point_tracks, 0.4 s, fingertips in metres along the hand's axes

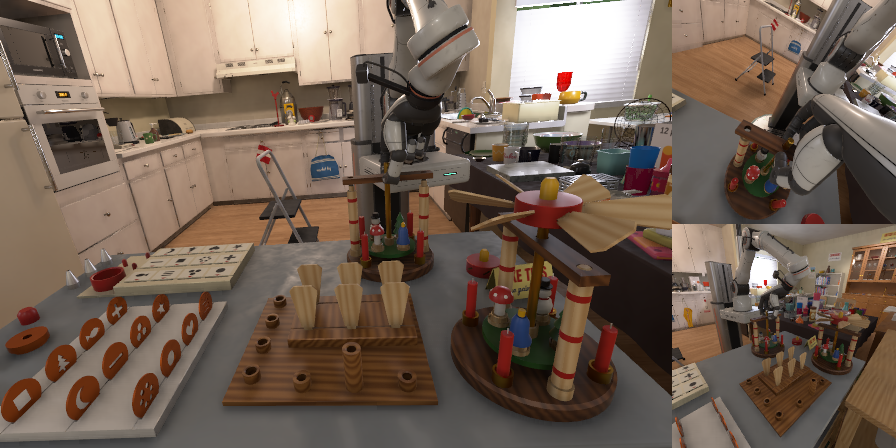R 110 -92 727, -12 91 40, 2 -40 91, 12, tips 25 42 155, 25 87 157, 9 64 91, -14 61 81, -31 59 73. Base. Camera 371, -8 -93 -35
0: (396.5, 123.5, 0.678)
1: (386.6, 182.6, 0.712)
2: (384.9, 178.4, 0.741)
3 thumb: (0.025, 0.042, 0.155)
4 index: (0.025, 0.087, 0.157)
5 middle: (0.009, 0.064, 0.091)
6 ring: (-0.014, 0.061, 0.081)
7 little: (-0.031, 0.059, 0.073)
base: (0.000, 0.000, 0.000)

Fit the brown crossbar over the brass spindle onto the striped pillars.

0: (397.1, 127.5, 0.679)
1: (386.3, 185.4, 0.720)
2: (385.2, 182.5, 0.738)
3 thumb: (0.026, 0.047, 0.153)
4 index: (0.026, 0.083, 0.155)
7 little: (-0.030, 0.059, 0.073)
